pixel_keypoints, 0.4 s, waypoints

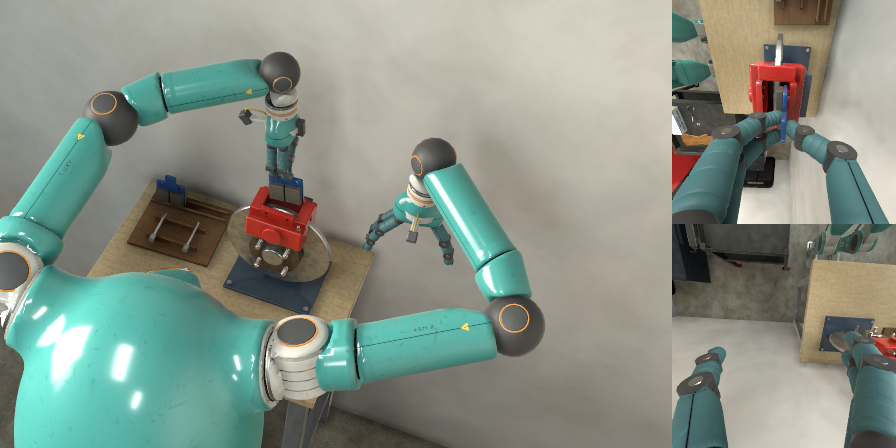R 133 45 1636, -11 64 76, -97 -23 6, 126, tips 0 -75 146, 12 74 147, -12 74 147. L -97 -106 1730, 0 67 75, 32 -71 63, 0, tips 0 9 145, 12 -9 146, -12 -8 147. Base. Camera 1612, 11 -64 -76

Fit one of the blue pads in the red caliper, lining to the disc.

R583471500 L449351504451413504448424504t500487494i500510496m500511496
